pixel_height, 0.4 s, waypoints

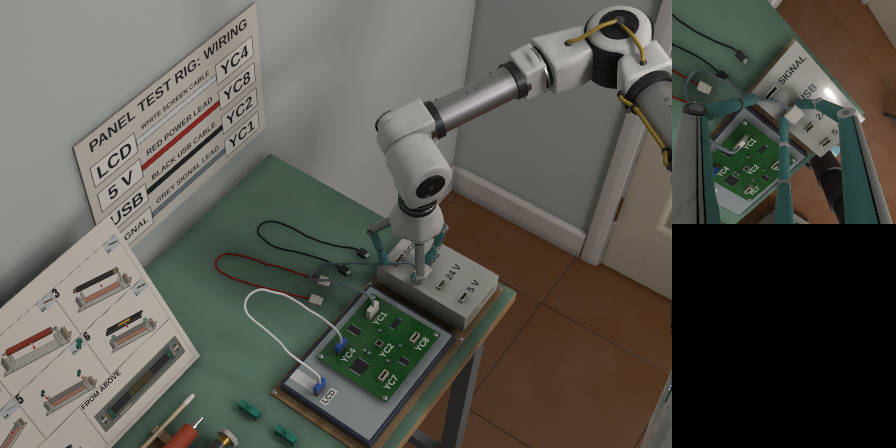R 137 1368 1012, 4 99 11, 92 1 -39, 47, tips 0 -51 199, 26 13 203, -8 5 199. Base. Camera 1437, 0 78 63, 100 0 0

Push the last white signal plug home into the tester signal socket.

R411269065500500500485t500499500i493497499m505500499 B500500500
